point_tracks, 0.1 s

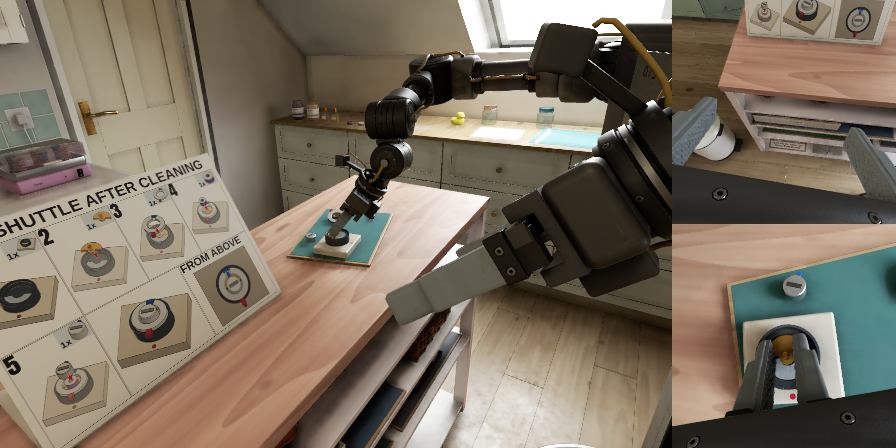R 1 9 951, -54 67 51, 30 -42 86, 16. L 80 36 299, -66 46 59, 59 -18 79, 110. Base. Camera 1318, -5 -91 -42
0: (365.8, 189.3, 0.890)
1: (333.1, 230.4, 0.936)
2: (337.8, 223.6, 0.967)
10: (626.3, 187.9, 0.228)
11: (475.6, 252.6, 0.350)
12: (405.2, 304.2, 0.248)
base: (0.000, 0.000, 0.000)

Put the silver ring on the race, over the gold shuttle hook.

0: (366.1, 186.5, 0.889)
1: (333.4, 227.8, 0.934)
2: (337.9, 221.1, 0.966)
10: (626.5, 187.8, 0.228)
11: (475.6, 252.6, 0.350)
12: (405.3, 304.1, 0.248)
